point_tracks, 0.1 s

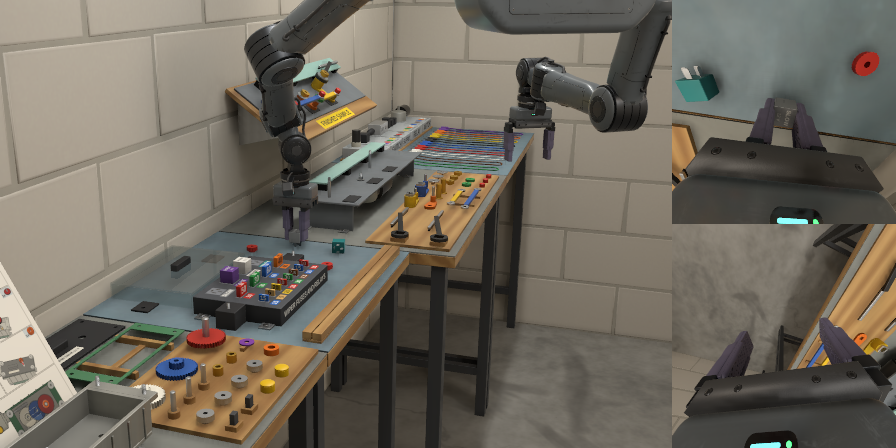R 487 -175 2079, 0 96 29, -98 6 -20, 94. L -93 25 1932, 1 96 28, -94 -9 32, 28. Base. Camera 610, 0 -96 -29
0: (529.9, 107.0, 2.044)
1: (547.6, 153.1, 2.090)
2: (505.7, 155.1, 2.067)
10: (294.4, 184.0, 1.898)
11: (286.1, 232.6, 1.939)
12: (304.9, 234.4, 1.924)
base: (0.000, 0.000, 0.000)

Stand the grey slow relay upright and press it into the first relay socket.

10: (294.4, 184.0, 1.898)
11: (291.5, 233.1, 1.935)
12: (299.3, 233.9, 1.929)
